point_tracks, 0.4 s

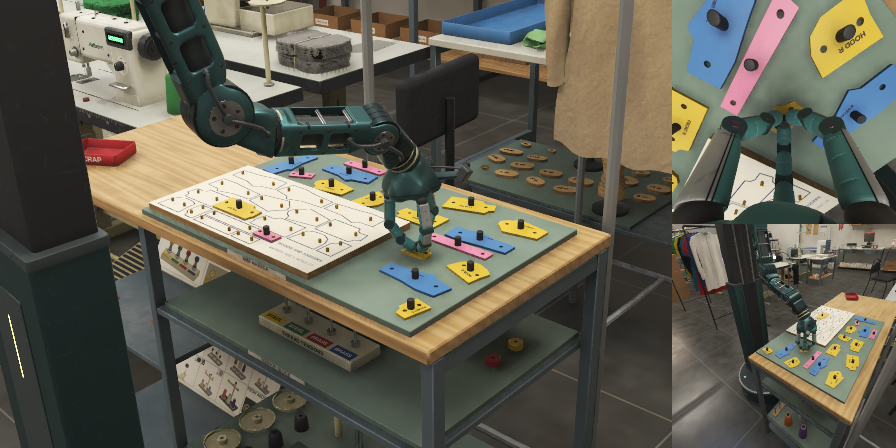R 144 31 1551, 16 91 39, -65 39 -65, 7, tips 0 -11 152, 10 6 152, -11 7 152. Base. Camera 725, -5 -91 -42
0: (409.2, 177.0, 1.504)
1: (422.5, 238.0, 1.559)
2: (413.4, 244.3, 1.542)
3: (0.000, -0.011, 0.152)
4: (0.010, 0.006, 0.152)
5: (-0.011, 0.007, 0.152)
base: (0.000, 0.000, 0.000)

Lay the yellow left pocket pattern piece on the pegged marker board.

0: (405.9, 162.6, 1.492)
1: (418.0, 225.2, 1.547)
2: (411.6, 229.9, 1.533)
3: (0.000, -0.001, 0.147)
4: (-0.001, -0.001, 0.145)
5: (0.002, -0.001, 0.145)
